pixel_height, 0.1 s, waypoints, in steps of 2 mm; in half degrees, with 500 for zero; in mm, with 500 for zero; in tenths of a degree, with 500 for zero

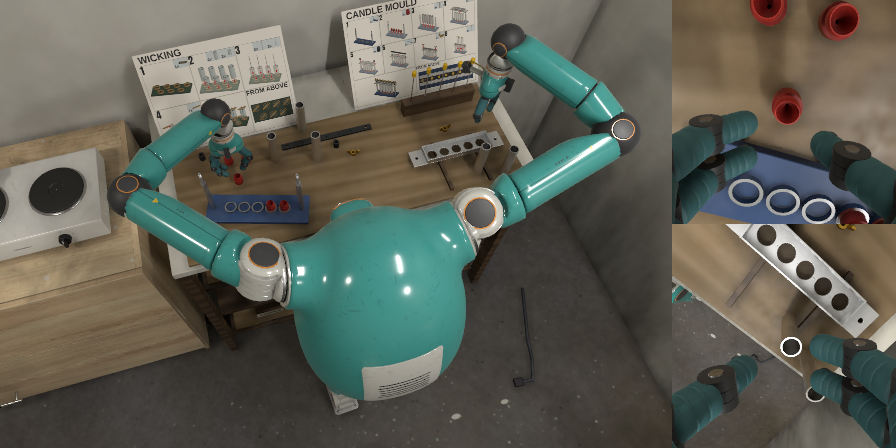R 354 1072 898, -1 100 1, 51 -1 86, 31, tips 0 -25 145, 12 23 147, -12 23 147. L -309 1244 848, 0 100 0, 97 0 24, 31, tips 0 25 145, 12 -24 146, -12 -24 146. Base. Camera 2193, -2 88 47, 100 2 0

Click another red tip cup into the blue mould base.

R487112562499500499501t500500500i500501500m500501500 L233168472500500500501t500500499i500500500m500500500 B499500500
